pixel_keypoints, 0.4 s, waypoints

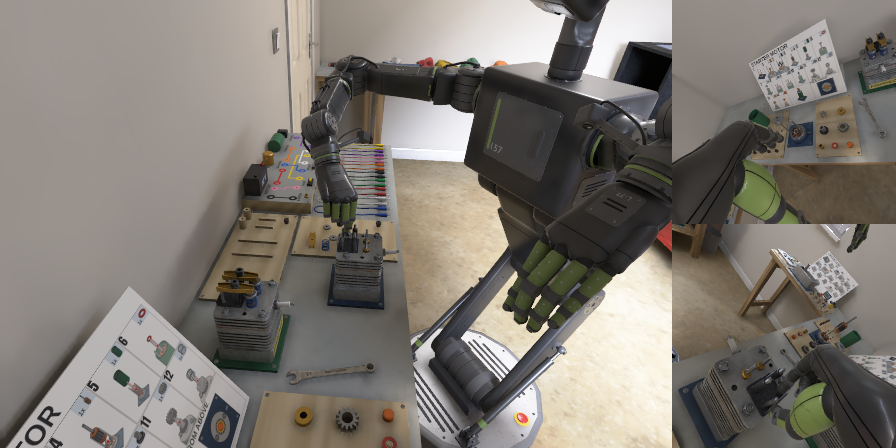R 16 2 870, -1 87 48, 39 45 -80, 7, tips 15 31 124, 16 62 125, 6 44 72, -10 40 65, -22 40 58. L 253 78 451, -2 83 56, 90 -23 36, 96, tips 15 12 123, 21 -106 124, 4 -106 125, -13 -107 122, -28 -104 102. Base. Camera 652, 2 -83 -56

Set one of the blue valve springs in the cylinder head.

R507419493504491494508499494t500500500i500500500m500500502r500500500l501499501 L754467500747577500677620500 B500500500
